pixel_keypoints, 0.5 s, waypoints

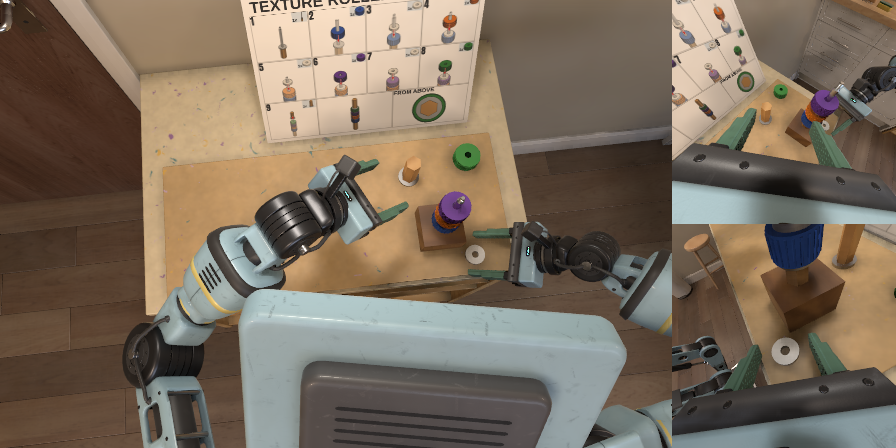R 274 57 1018, -76 2 65, 19 -95 24, 66. L 79 -60 851, 69 -29 66, 54 82 -20, 75. Base. Camera 1030, 0 -24 -97

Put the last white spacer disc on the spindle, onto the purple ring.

R702545500638561505642524496 L496474500 B500500500
